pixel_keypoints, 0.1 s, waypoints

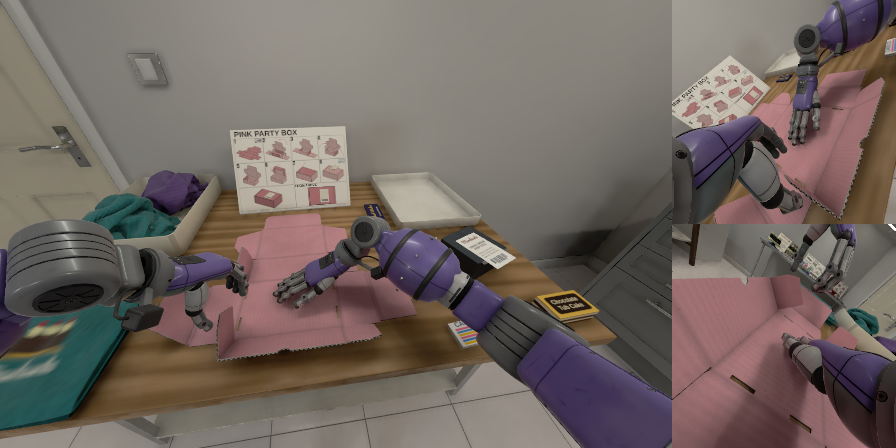R -38 187 562, -6 80 60, -99 4 -15, 30, tips 55 104 74, 27 143 96, 4 155 100, -18 145 97. L -199 145 401, 0 81 59, -41 54 -74, 60, tips 15 -9 125, 21 -84 126, 4 -84 125, -12 -85 122. Base. Camera 462, 0 -81 -59

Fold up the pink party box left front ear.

R483552476493602476479605483t500500500i500500501m501470524r500500500 L347525511354622525392579497t501500500i500499500m500499500 B500500500
